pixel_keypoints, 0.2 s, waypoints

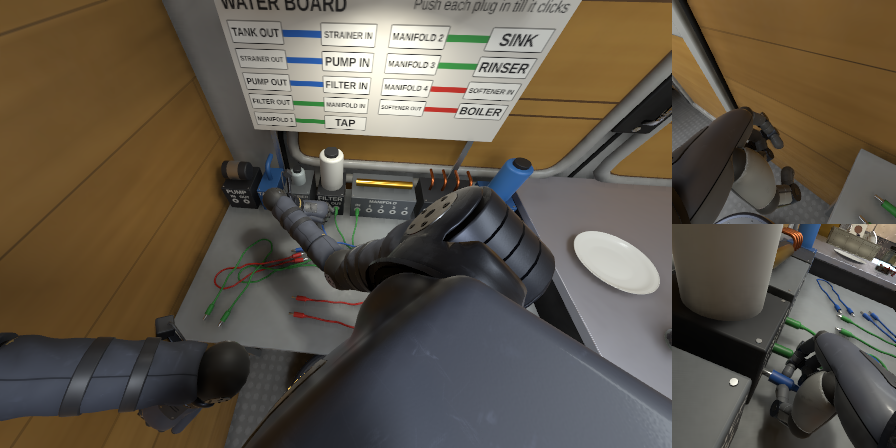R -46 -34 847, 18 28 94, 98 -1 -19, 3, tips 18 34 106, 18 57 108, 7 45 63, -10 43 56, -22 42 51. L -311 307 444, -38 24 90, 65 -62 44, 14, tips 18 -26 106, 17 -67 107, 6 -44 75, -10 -40 66, -21 -39 60. Base. Head -49 54. Camera 702, 0 -58 -81

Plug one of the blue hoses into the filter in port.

R480474499486483502489483505t504522486i505479485m500499501r500499500l501499501 L323774500t500500500i500500500m500500500r500500500l500500500 B500500500
